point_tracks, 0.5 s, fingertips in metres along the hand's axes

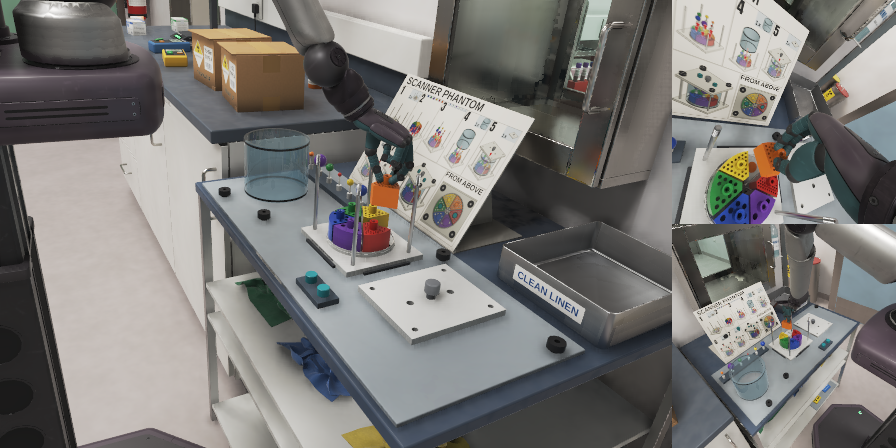R 96 -90 1044, 0 89 45, 100 2 -3, 7, tips 15 34 124, 24 56 126, 7 56 125, -10 43 56, -22 42 51. Base. Camera 1317, 6 -89 -44
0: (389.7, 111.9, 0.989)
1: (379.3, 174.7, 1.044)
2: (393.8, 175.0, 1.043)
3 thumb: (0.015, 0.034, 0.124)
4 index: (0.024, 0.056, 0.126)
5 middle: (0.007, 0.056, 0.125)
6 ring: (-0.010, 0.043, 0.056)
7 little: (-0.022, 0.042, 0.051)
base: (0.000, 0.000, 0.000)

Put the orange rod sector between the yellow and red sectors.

0: (387.7, 127.1, 1.004)
1: (380.0, 188.6, 1.058)
2: (390.6, 189.2, 1.055)
3 thumb: (0.017, 0.045, 0.121)
4 index: (0.022, 0.049, 0.123)
5 middle: (0.006, 0.051, 0.123)
6 ring: (-0.010, 0.042, 0.056)
7 little: (-0.021, 0.041, 0.051)
